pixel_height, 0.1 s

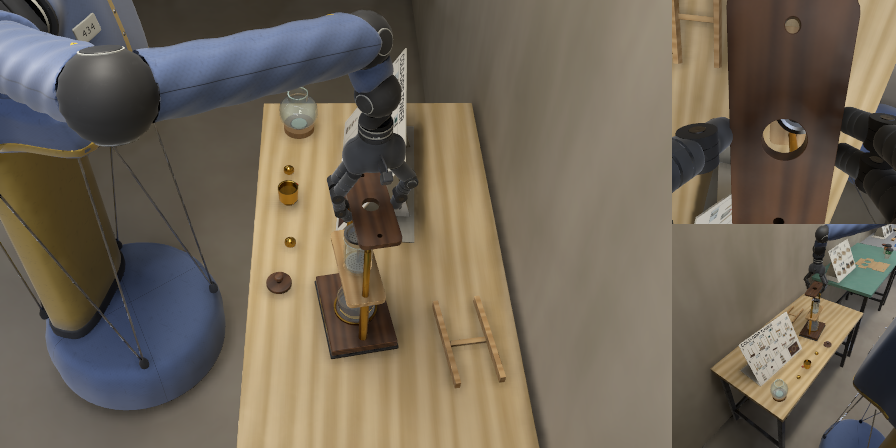R 72 1049 961, 0 100 0, -98 0 -18, 74, tips 0 -48 176, 15 48 178, -15 48 178. Base. Camera 1421, 0 75 66, 100 -1 0

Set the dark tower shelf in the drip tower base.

R361204369500500501485t500527495i500478497m500479497 B500500500
